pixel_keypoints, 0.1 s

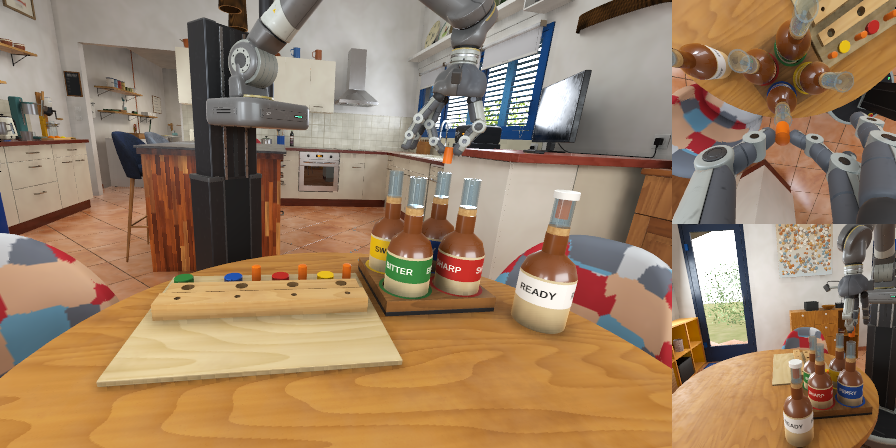R 269 -187 768, -8 96 28, -89 -20 42, 16, tips 0 -23 175, 30 95 176, 0 16 177, -30 95 176. Camera 348, 5 -96 -26

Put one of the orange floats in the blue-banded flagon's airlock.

R619305502615386506606385498t500507498i500500500m500490496r500500500
